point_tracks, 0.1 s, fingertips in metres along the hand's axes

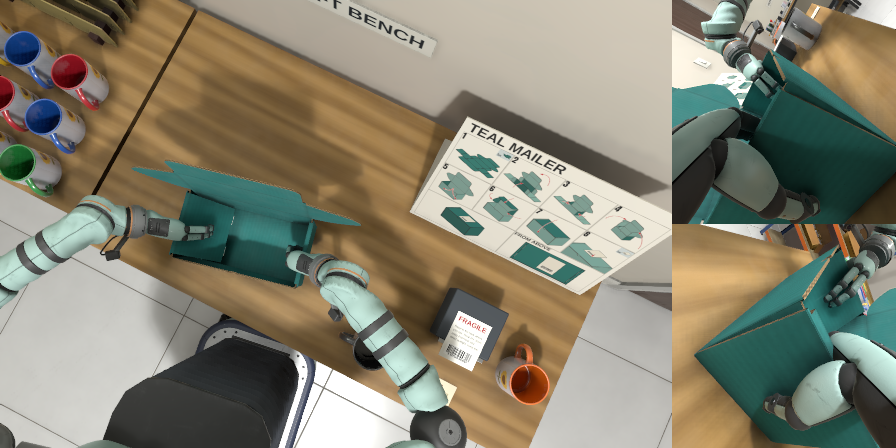R -66 69 1035, 8 -14 99, -96 -27 4, 3, tips 13 31 103, 18 47 103, 2 48 104. L -303 8 1029, 33 -9 94, -93 -19 31, 53, tips 13 -9 105, 18 -76 106, 3 -74 105. Base. Camera 1090, -1 -11 -99
0: (295.4, 268.3, 0.917)
1: (309.8, 256.6, 1.035)
2: (299.4, 253.6, 1.036)
3 thumb: (0.013, 0.031, 0.103)
4 index: (0.018, 0.047, 0.103)
5 middle: (0.002, 0.048, 0.104)
10: (155.5, 232.7, 0.916)
11: (179.4, 223.5, 1.040)
12: (208.1, 230.2, 1.018)
13 thumb: (0.013, -0.009, 0.105)
14 index: (0.018, -0.076, 0.106)
15 middle: (0.003, -0.074, 0.105)
base: (0.000, 0.000, 0.000)

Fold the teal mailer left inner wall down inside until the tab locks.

0: (296.1, 268.6, 0.920)
1: (309.5, 256.5, 1.038)
2: (300.7, 253.9, 1.039)
3 thumb: (0.019, 0.064, 0.084)
4 index: (0.016, 0.028, 0.093)
5 middle: (0.004, 0.035, 0.098)
10: (157.6, 233.6, 0.917)
11: (179.3, 223.6, 1.040)
12: (206.6, 230.1, 1.023)
13 thumb: (0.013, -0.011, 0.105)
14 index: (0.018, -0.070, 0.106)
15 middle: (0.003, -0.072, 0.105)
